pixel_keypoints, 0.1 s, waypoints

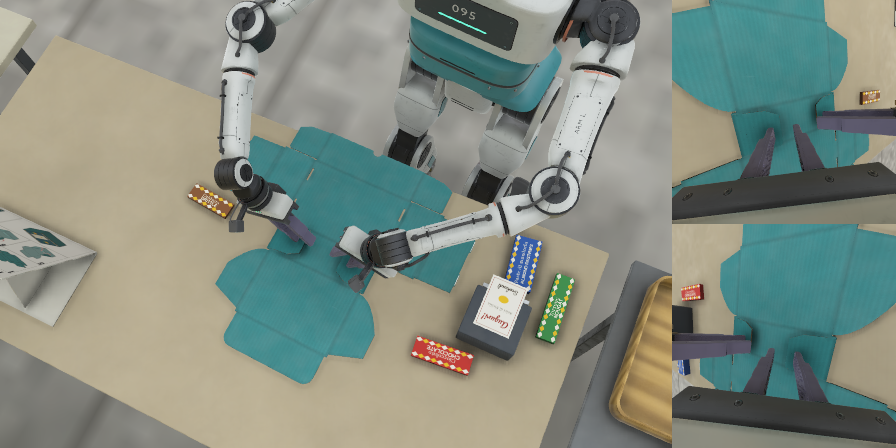R -75 29 1554, 49 50 71, -74 -20 65, 35. L 17 72 1531, -36 11 93, -81 -53 -25, 34. Base. Camera 2275, -7 -35 -94

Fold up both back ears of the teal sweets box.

R429467489472515484446504495 L534542484497534483526562488 B500500500
